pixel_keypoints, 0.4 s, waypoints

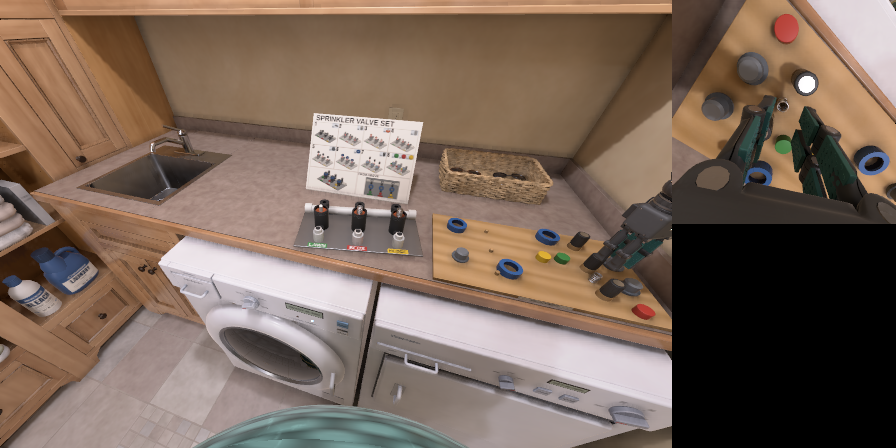R 691 82 602, -1 76 65, -99 9 -12, 31. Base. Camera 558, 0 -76 -65

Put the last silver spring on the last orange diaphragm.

R816497514787555501763550524
